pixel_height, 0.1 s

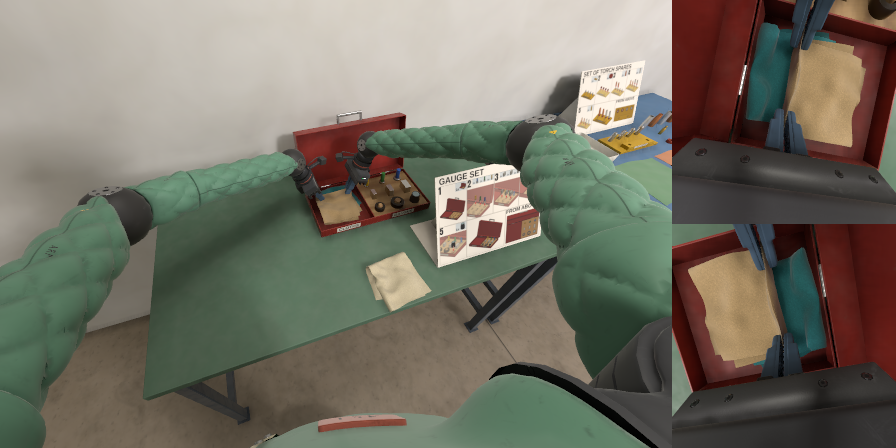R 45 744 814, -34 94 -7, -33 -4 94, 3. L -58 745 778, 40 90 18, 33 4 -94, 4. Base. Head -14 49. Camera 795, 0 76 65, 100 0 0

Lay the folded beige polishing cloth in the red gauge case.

R346190044501500500498 L320196044500500500498 B500500500
